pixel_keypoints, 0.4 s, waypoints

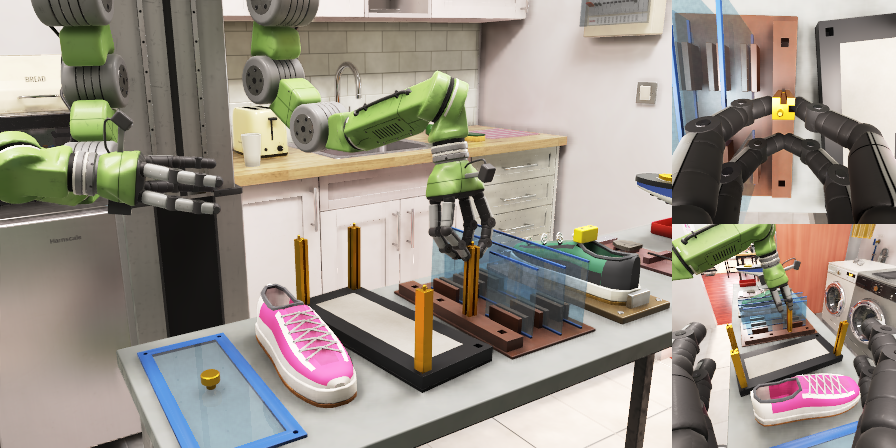R -183 -57 872, 96 7 27, 25 25 -94, 126, tips 18 -74 147, 18 74 147, -18 74 147, -18 -74 147. L 212 45 1004, 15 99 4, -87 15 -46, 10, tips 18 12 146, 18 -14 146, -18 -4 145, -18 5 145. Base. Camera 448, -2 -96 -27

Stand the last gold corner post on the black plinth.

R285428500t500500500i500500500m500500500r500500500 L617416495622526497632523492t500471483i500542472m500539469r500463471 B500500500
